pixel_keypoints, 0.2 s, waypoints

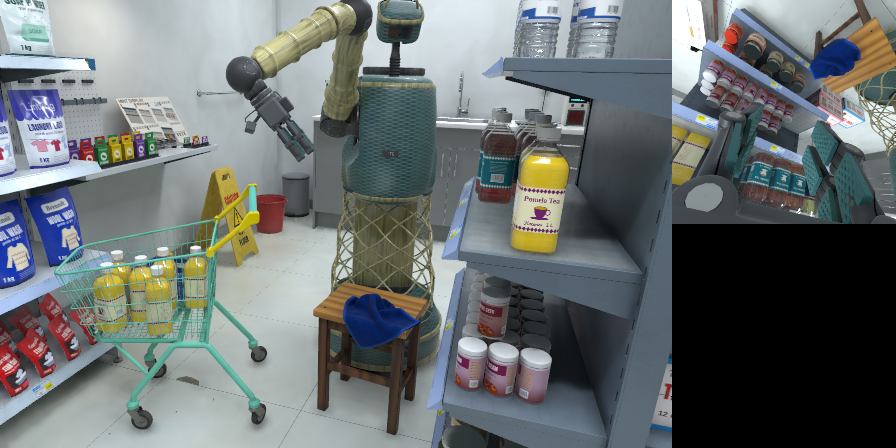R -86 -193 1230, 61 75 26, -5 -30 95, 55. Base. Camera 1195, 2 -96 -29

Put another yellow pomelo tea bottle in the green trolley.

R449328484483382476484377478 B500500500
